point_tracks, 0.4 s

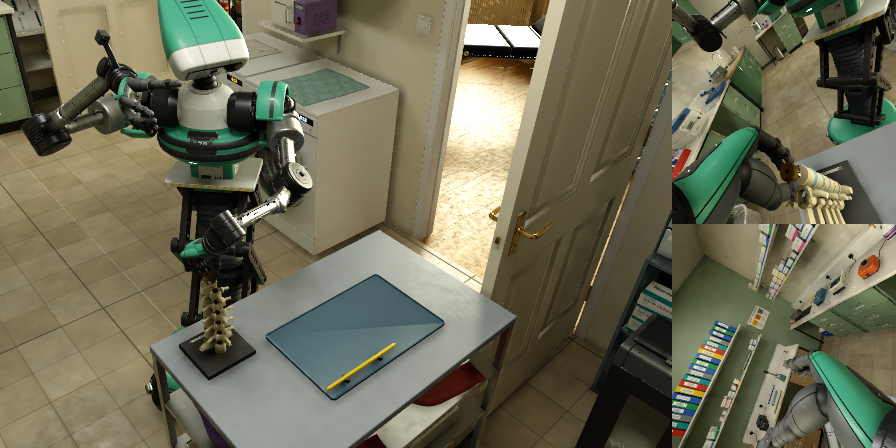R -359 -259 1226, 94 14 -30, -30 71 -64, 96, tips 15 -12 123, 21 106 124, 4 106 125, -13 107 122, -28 104 102. L -319 125 1454, -5 82 57, 80 37 -47, 20, tips 16 -27 125, 25 -62 127, 7 -61 125, -10 -43 56, -22 -41 51. Base. Camera 1190, 5 -83 -56
0: (114.0, 94.3, 1.262)
1: (175.5, 82.8, 1.263)
2: (148.1, 114.9, 1.189)
3: (0.015, -0.012, 0.123)
4: (0.021, 0.106, 0.124)
5: (0.004, 0.106, 0.125)
6: (-0.013, 0.107, 0.122)
7: (-0.028, 0.104, 0.102)
10: (201.8, 234.2, 1.386)
11: (211.1, 277.2, 1.444)
12: (199.9, 270.6, 1.463)
13: (0.016, -0.027, 0.125)
14: (0.025, -0.062, 0.127)
15: (0.007, -0.061, 0.125)
16: (-0.010, -0.043, 0.056)
17: (-0.022, -0.041, 0.051)
base: (0.000, 0.000, 0.000)

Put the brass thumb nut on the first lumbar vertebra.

0: (114.1, 94.2, 1.262)
1: (175.6, 82.7, 1.263)
2: (148.1, 114.8, 1.189)
10: (201.5, 237.7, 1.391)
11: (208.6, 279.1, 1.453)
12: (201.8, 275.0, 1.464)
13: (0.018, -0.038, 0.122)
14: (0.023, -0.054, 0.124)
15: (0.006, -0.058, 0.124)
17: (-0.021, -0.041, 0.051)
